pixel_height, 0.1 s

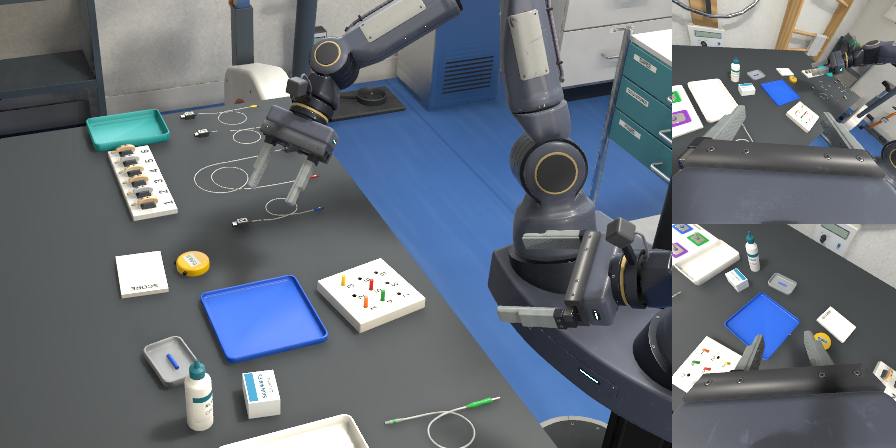R -71 805 1277, -40 68 -61, -89 -15 43, 57. L 255 723 958, -83 34 44, 36 -27 89, 110. Camera 972, 2 56 83, 100 -3 0

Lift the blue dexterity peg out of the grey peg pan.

R258202158511484502495 L520276249
